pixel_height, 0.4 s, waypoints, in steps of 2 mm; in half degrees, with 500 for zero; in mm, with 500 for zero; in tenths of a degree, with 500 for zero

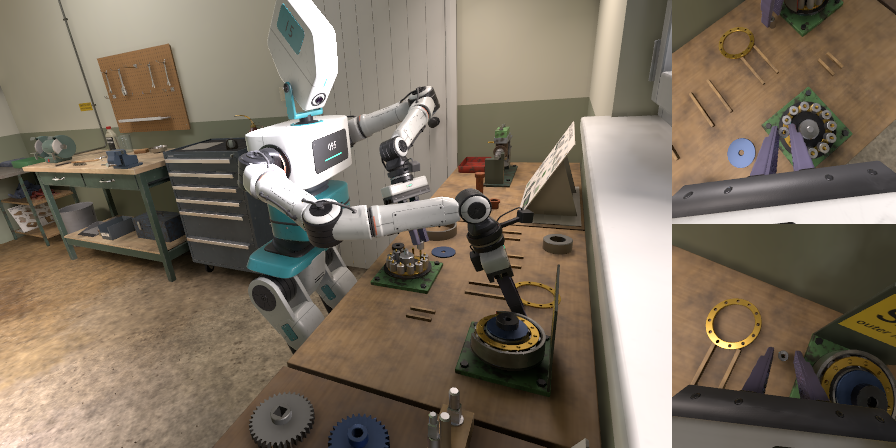R 333 527 725, 36 93 -8, -24 1 -97, 38. L 180 467 1006, 18 93 -32, -87 0 -50, 19. Base. Camera 1363, -4 36 93, 99 12 0

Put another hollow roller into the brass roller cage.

R516311414500500500500 L419247433500500500481 B500500500
